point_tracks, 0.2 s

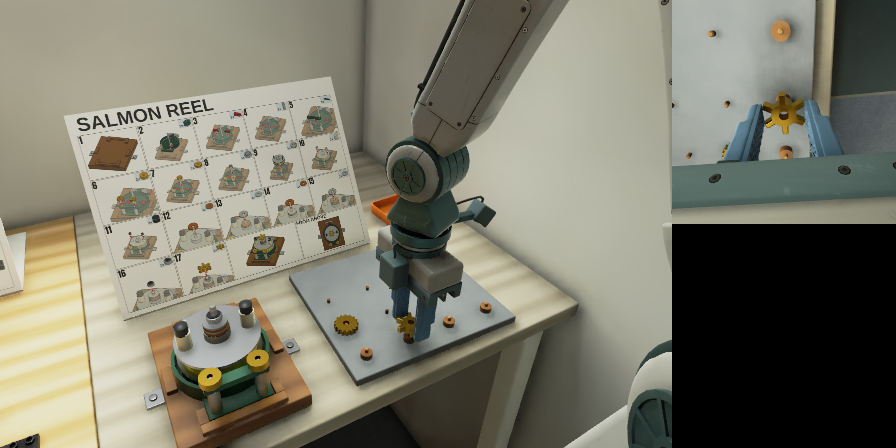R 99 127 622, 1 85 53, 48 46 -75, 37. Base. Camera 1268, -1 -85 -53
0: (417.8, 243.7, 0.559)
1: (397.5, 306.4, 0.643)
2: (423.2, 332.7, 0.601)
base: (0.000, 0.000, 0.000)

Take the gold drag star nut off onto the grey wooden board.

0: (417.1, 250.1, 0.564)
1: (399.1, 313.5, 0.645)
2: (420.1, 335.3, 0.610)
